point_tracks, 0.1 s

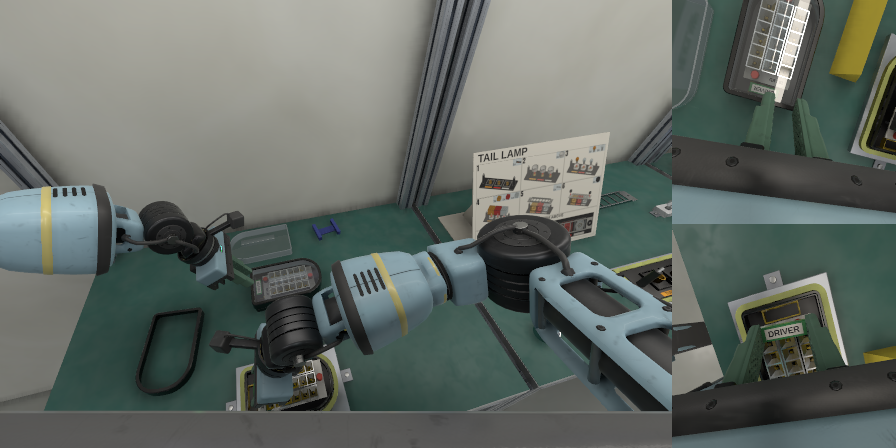R -139 287 512, -39 69 61, -19 -70 68, 43. L -197 115 627, 40 53 75, 33 68 -65, 20. Base. Head 0 46. Camera 650, 0 -70 -72
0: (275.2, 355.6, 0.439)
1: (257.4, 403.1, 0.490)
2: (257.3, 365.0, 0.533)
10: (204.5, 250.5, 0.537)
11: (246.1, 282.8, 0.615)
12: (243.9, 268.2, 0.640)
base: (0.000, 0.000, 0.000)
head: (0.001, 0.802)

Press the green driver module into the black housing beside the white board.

0: (264.6, 360.1, 0.437)
1: (248.3, 405.8, 0.489)
2: (247.0, 373.4, 0.525)
10: (204.5, 250.6, 0.537)
11: (246.2, 282.9, 0.615)
12: (244.0, 268.3, 0.640)
